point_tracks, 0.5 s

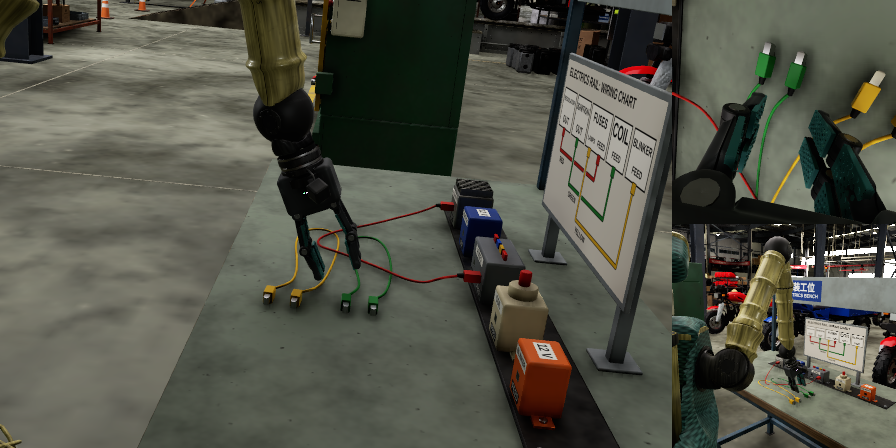R -1 52 1171, 32 90 29, -95 29 14, 46. Camera 477, 9 -94 -32
0: (308.3, 184.1, 1.136)
1: (355.2, 251.1, 1.166)
2: (313.7, 263.5, 1.175)

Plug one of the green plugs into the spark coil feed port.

0: (314.1, 199.5, 1.140)
1: (352.0, 268.5, 1.172)
2: (326.7, 275.8, 1.177)
